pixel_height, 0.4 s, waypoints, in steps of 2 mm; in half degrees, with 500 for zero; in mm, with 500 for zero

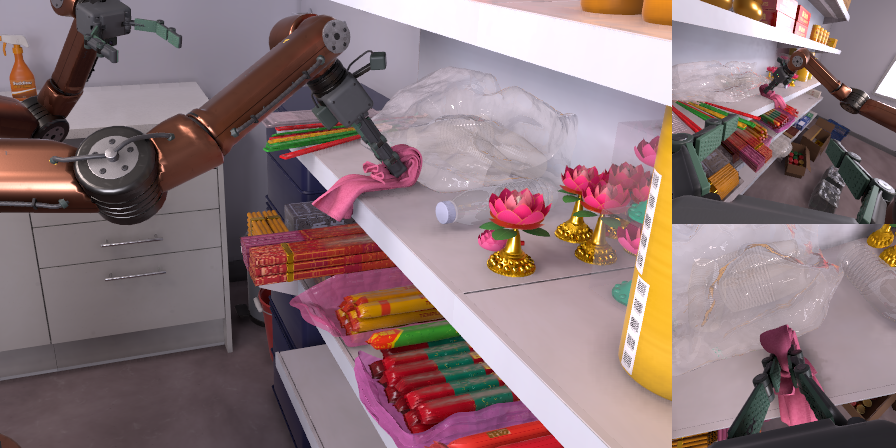R 100 373 1161, 58 79 20, 32 0 -95, 12. L -361 227 1413, 73 30 -61, -66 7 -75, 138. Camera 1491, 0 39 92, 100 -1 0

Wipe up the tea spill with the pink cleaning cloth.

R389174554500500500495 L149049632500500500500
